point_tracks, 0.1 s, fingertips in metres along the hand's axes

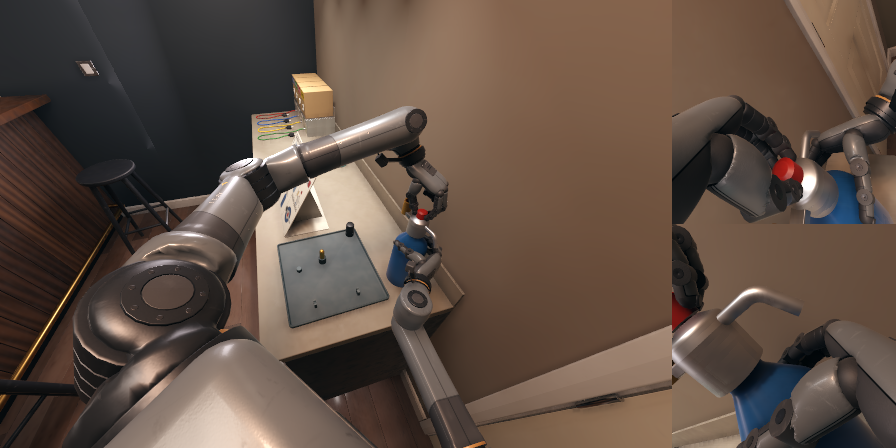R 236 60 676, -20 -52 83, 98 -15 14, 80, tips 28 -7 124, 27 85 125, 6 94 124, -17 93 121. L 227 -31 593, 3 75 67, -83 -35 43, 15, tips 17 -31 123, 25 -64 124, 6 -62 124, -14 -43 56. Base. Head 36 44. Camera 691, 0 -72 -70
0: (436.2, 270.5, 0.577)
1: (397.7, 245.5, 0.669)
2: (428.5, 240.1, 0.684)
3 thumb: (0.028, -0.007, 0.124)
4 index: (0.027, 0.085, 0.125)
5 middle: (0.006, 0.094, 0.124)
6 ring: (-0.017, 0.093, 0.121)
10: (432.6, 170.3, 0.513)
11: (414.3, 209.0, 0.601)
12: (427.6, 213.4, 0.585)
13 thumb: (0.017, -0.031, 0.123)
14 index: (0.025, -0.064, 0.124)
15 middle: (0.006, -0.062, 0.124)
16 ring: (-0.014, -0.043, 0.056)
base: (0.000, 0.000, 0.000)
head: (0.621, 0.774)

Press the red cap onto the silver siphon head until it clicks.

0: (435.3, 273.0, 0.588)
1: (399.5, 248.3, 0.682)
2: (425.2, 243.8, 0.695)
3 thumb: (0.020, 0.033, 0.125)
4 index: (0.025, 0.058, 0.121)
5 middle: (0.006, 0.079, 0.123)
6 ring: (-0.016, 0.086, 0.121)
10: (431.1, 174.4, 0.525)
11: (415.8, 212.8, 0.609)
12: (423.4, 215.4, 0.600)
13 thumb: (0.022, -0.067, 0.105)
14 index: (0.023, -0.044, 0.116)
15 middle: (0.006, -0.044, 0.114)
16 ring: (-0.013, -0.043, 0.057)
head: (0.620, 0.774)
